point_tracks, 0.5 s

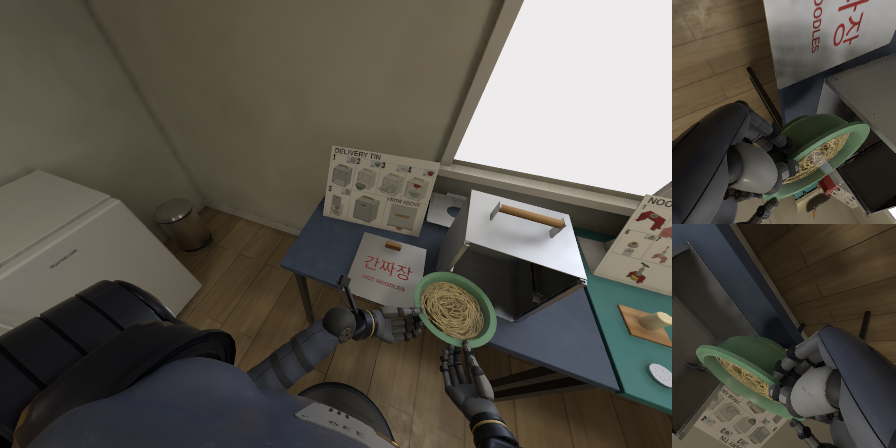R 297 287 519, 3 -82 57, 11 57 82, 0, tips 17 38 124, 23 53 125, 4 52 125, -12 49 120, -27 51 109. L 208 228 575, 98 -18 -1, -11 -56 -82, 0, tips 17 -39 124, 23 -54 126, 4 -52 124, -12 -50 120, -27 -50 109. Base. Head 25 48. Camera 734, 0 -66 -75
0: (480.6, 414.6, 0.451)
1: (464.6, 346.3, 0.511)
2: (461.5, 347.3, 0.527)
3: (0.017, 0.038, 0.124)
4: (0.023, 0.053, 0.125)
5: (0.004, 0.052, 0.125)
6: (-0.012, 0.049, 0.120)
7: (-0.027, 0.051, 0.109)
10: (369.9, 320.0, 0.576)
11: (416.6, 310.7, 0.567)
12: (415.2, 312.6, 0.583)
13: (0.017, -0.039, 0.124)
14: (0.023, -0.054, 0.126)
15: (0.004, -0.052, 0.124)
16: (-0.012, -0.050, 0.120)
17: (-0.027, -0.050, 0.109)
base: (0.000, 0.000, 0.000)
head: (0.441, 0.843)

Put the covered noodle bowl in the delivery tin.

0: (514.9, 441.2, 0.426)
1: (504.1, 367.5, 0.484)
2: (499.9, 368.0, 0.500)
3: (0.012, 0.069, 0.108)
4: (0.020, 0.039, 0.118)
5: (0.005, 0.048, 0.123)
6: (-0.012, 0.048, 0.120)
10: (403.6, 322.3, 0.572)
11: (454.5, 321.8, 0.549)
12: (452.2, 323.6, 0.565)
13: (0.017, -0.069, 0.109)
14: (0.020, -0.037, 0.118)
15: (0.004, -0.047, 0.122)
16: (-0.012, -0.049, 0.120)
head: (0.440, 0.843)
